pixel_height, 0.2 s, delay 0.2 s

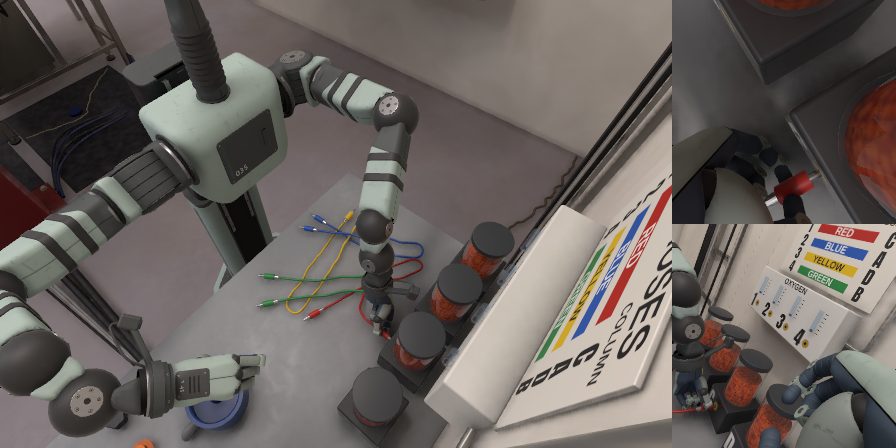R -146 576 145, 33 85 40, 94 -33 -7, 14, tips 14 21 90, 15 58 91, 6 37 62, -9 34 56. L 74 829 255, -20 54 -82, -35 -82 -46, 2, tips 15 -28 89, 18 -48 91, 6 -38 53, -8 -36 47. Base. Camera 861, -2 83 55, 100 3 0

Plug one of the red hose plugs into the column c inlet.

R246357285500500500499t501500500i500500500m500500500r500500501 L382338034500500500498t503484492i501515490m500500501r500500500 B500500500
